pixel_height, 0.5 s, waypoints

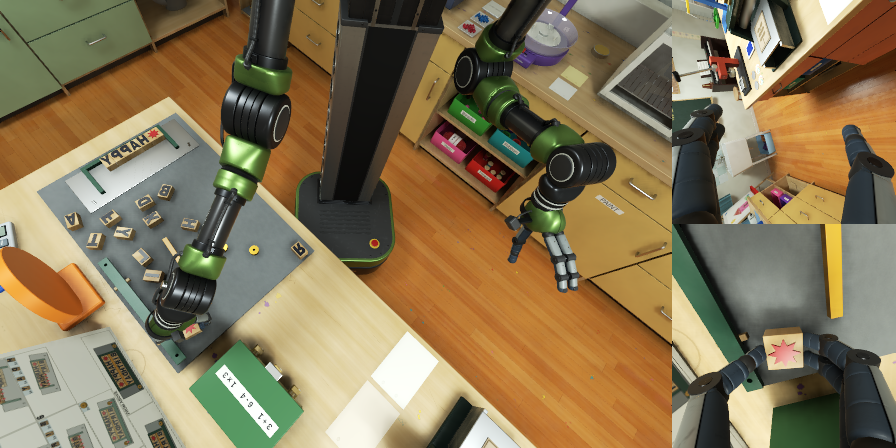R -264 835 91, 0 100 0, 85 0 53, 35, tips 0 -26 145, 12 26 146, -12 26 146. L 495 618 193, 15 62 -77, -11 78 61, 126, tips 0 75 145, 12 -74 147, -12 -74 147. Base. Camera 869, 10 91 41, 99 -10 0

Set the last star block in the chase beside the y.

R177314071500508500485t500509497i500491498m500491498 L536268251500500500500i500500500m500500500 B500500500
